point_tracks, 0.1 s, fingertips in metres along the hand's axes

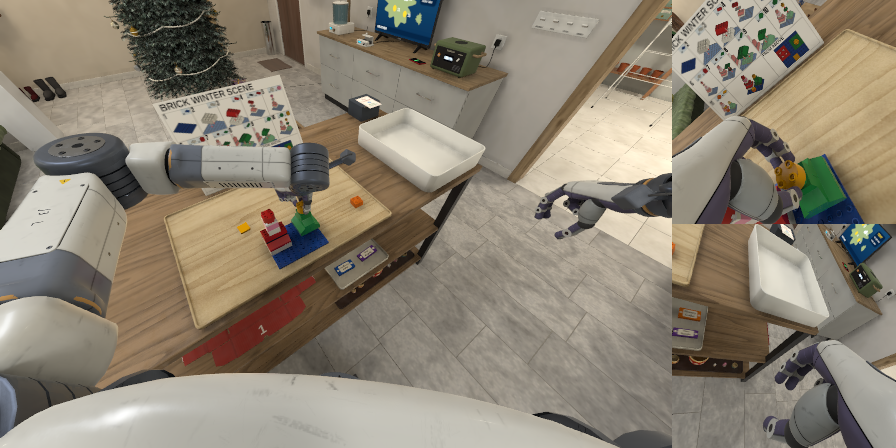R 466 -2 482, 0 63 78, -8 -78 62, 38, tips 15 20 125, 24 73 126, 6 74 125, -10 40 66, -21 39 60. L -93 -51 612, 0 62 78, 56 64 -52, 25, tips 15 -26 124, 24 -66 125, 6 -66 125, -10 -43 56, -22 -42 51. Base. Head 5 51. Camera 1364, 0 -63 -78
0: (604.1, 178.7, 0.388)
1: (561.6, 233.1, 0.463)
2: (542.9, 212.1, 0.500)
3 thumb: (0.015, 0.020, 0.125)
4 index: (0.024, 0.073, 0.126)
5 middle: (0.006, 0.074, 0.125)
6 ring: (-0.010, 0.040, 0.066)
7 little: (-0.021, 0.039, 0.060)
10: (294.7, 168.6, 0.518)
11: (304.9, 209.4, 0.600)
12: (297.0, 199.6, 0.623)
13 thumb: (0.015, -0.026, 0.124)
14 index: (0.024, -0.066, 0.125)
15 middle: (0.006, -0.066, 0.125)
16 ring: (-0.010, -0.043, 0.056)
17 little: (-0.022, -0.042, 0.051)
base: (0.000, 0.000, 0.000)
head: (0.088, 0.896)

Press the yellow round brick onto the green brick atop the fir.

0: (603.7, 178.3, 0.388)
1: (561.4, 232.9, 0.463)
2: (542.7, 211.7, 0.500)
5 middle: (0.006, 0.073, 0.125)
10: (295.4, 170.5, 0.522)
11: (304.0, 209.1, 0.608)
12: (298.8, 202.6, 0.623)
13 thumb: (0.017, -0.042, 0.120)
14 index: (0.022, -0.059, 0.123)
15 middle: (0.005, -0.059, 0.122)
16 ring: (-0.010, -0.043, 0.055)
17 little: (-0.021, -0.041, 0.052)
